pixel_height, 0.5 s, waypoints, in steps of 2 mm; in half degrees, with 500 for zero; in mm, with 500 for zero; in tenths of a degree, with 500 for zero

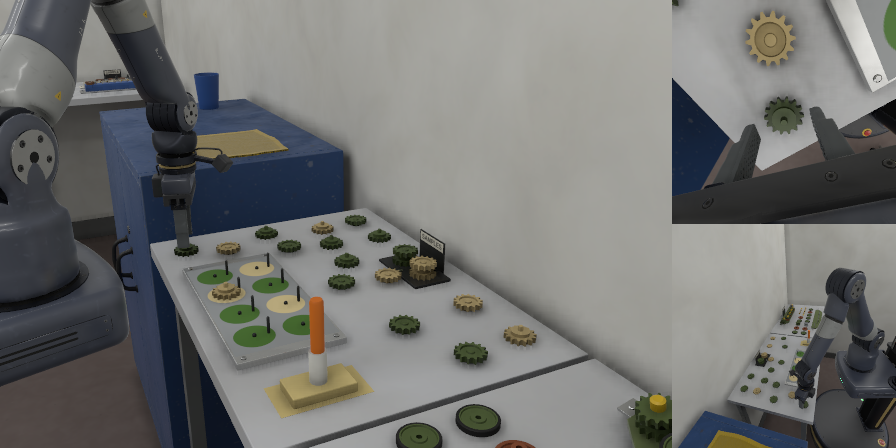R -280 440 1108, 0 100 0, 13 0 -99, 54. Base. Camera 1275, 0 36 93, 100 1 0

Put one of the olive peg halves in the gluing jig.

R185245407500500500462 B500500500
